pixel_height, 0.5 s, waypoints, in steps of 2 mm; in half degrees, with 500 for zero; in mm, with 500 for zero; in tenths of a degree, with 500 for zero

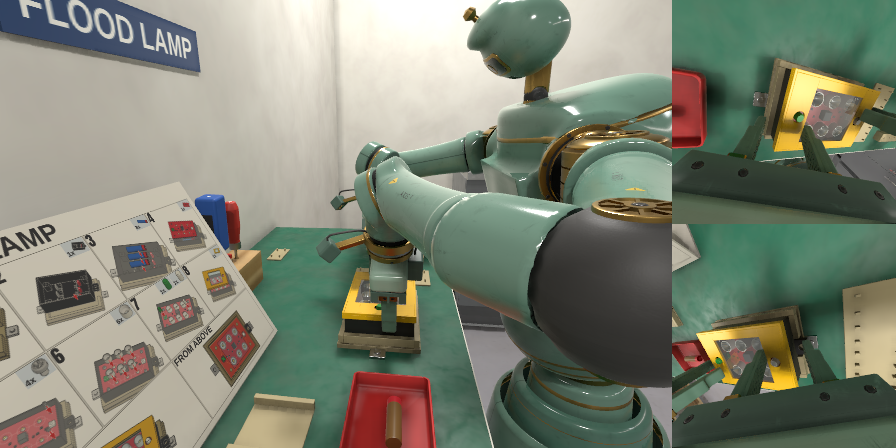R 70 288 694, -6 94 -34, 17 35 92, 50. L 74 288 527, 5 94 34, 16 -35 92, 50. Base. Camera 1137, -1 27 96, 100 3 0

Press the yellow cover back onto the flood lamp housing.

R372273416501500501500 L392318417500500500500 B500500500
